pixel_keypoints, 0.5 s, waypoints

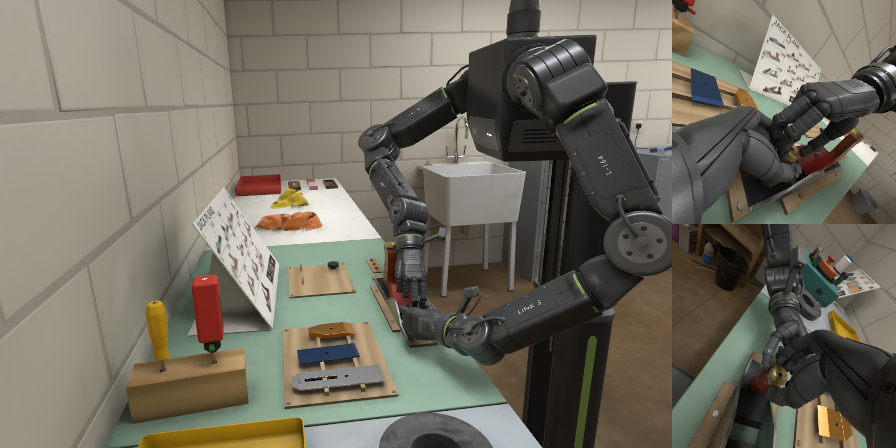R 176 173 972, 3 96 28, -8 28 -96, 31, tips 12 17 104, 20 61 105, 5 60 105, -8 33 55, -18 33 48. L 176 182 967, 10 -7 99, 100 -1 -10, 19, tips 12 -17 104, 13 -61 105, 5 -36 62, -8 -35 54, -18 -33 49. Base. Camera 1357, -3 -96 -27

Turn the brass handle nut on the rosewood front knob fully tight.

R580539499573607501586624498t500500500i500499500m500502501r500501501l501500501 L611643507589620510571626492t500500500i500500500m499499502r500501501l500500500 B500500500
